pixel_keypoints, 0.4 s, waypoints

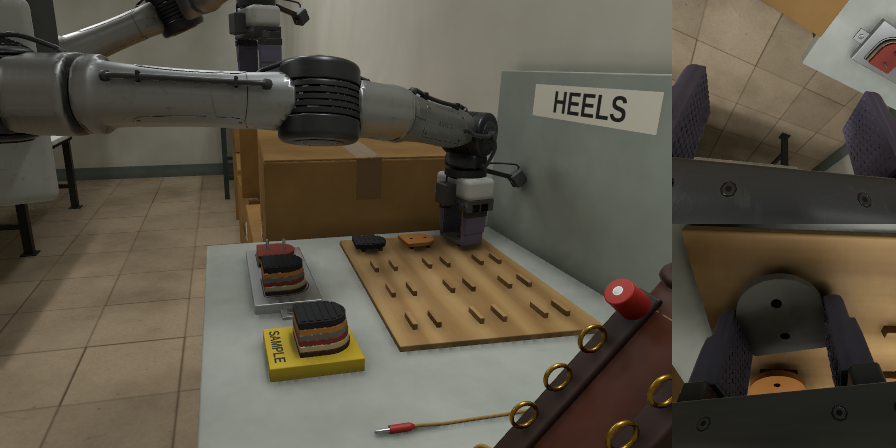R 218 15 908, -1 96 29, 39 27 -88, 51. L -143 -289 957, 0 96 30, 51 26 -82, 94. Base. Camera 1091, 0 -96 -30

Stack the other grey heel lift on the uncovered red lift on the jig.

R623399489608494485629507495 B500500500
